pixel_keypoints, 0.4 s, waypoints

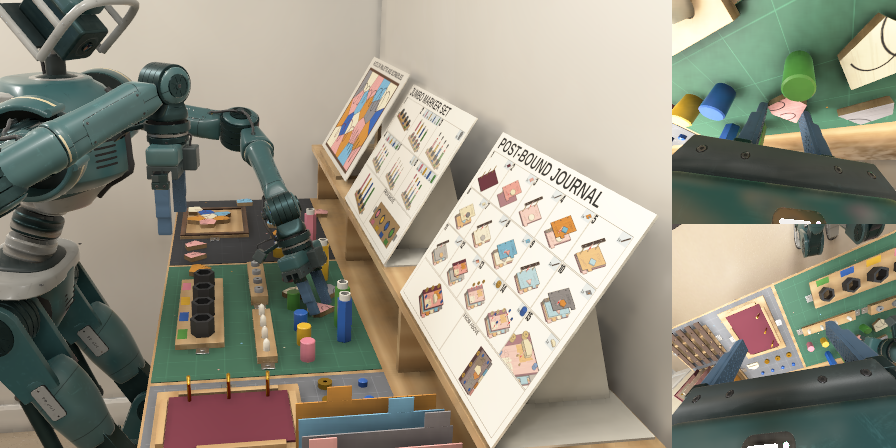R -261 -14 1177, -1 95 31, -1 -31 95, 110. L -34 163 1507, 35 93 13, 42 -28 86, 45. Base. Camera 652, 2 -95 -31

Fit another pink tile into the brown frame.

R333375500 L459528500486601498473616502 B500500500
